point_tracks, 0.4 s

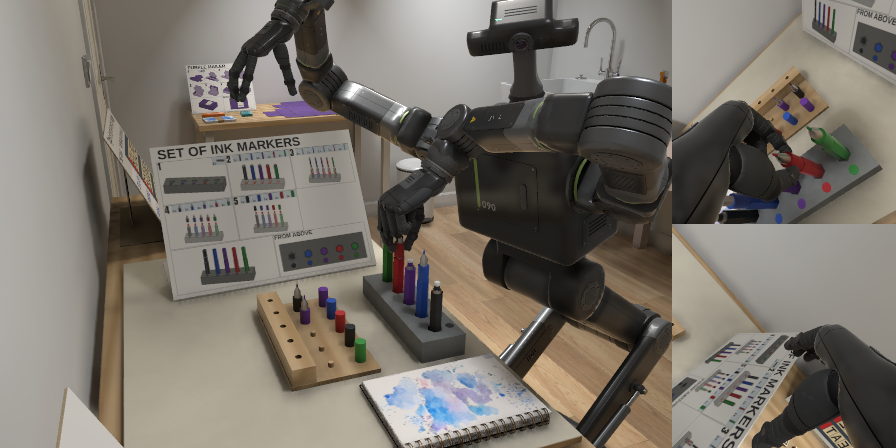R -137 -260 1171, 2 94 35, -81 21 -54, 96, tips 15 -12 123, 21 106 124, 4 106 125, -13 107 122, -28 104 102. L 111 36 1033, 2 94 35, 97 -10 22, 4, tips 15 -34 124, 16 -60 125, 7 -45 63, -10 -43 56, -22 -42 51. Base. Camera 536, -2 -94 -35
0: (262.5, 27.9, 1.129)
1: (291.1, 89.0, 1.202)
2: (239.7, 94.5, 1.139)
3: (0.015, -0.012, 0.123)
4: (0.021, 0.106, 0.124)
5: (0.004, 0.106, 0.125)
6: (-0.013, 0.107, 0.122)
7: (-0.028, 0.104, 0.102)
10: (400.2, 177.2, 0.991)
11: (405.1, 242.7, 1.036)
12: (392.3, 244.1, 1.030)
13: (0.015, -0.034, 0.124)
14: (0.016, -0.060, 0.125)
15: (0.007, -0.045, 0.063)
16: (-0.010, -0.043, 0.056)
17: (-0.022, -0.042, 0.051)
base: (0.000, 0.000, 0.000)

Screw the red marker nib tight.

0: (262.6, 27.9, 1.129)
1: (291.0, 89.0, 1.202)
2: (239.6, 94.5, 1.139)
10: (400.4, 177.5, 0.990)
11: (403.5, 244.7, 1.028)
12: (393.0, 242.6, 1.037)
13: (0.017, -0.050, 0.118)
14: (0.018, -0.044, 0.119)
16: (-0.010, -0.042, 0.056)
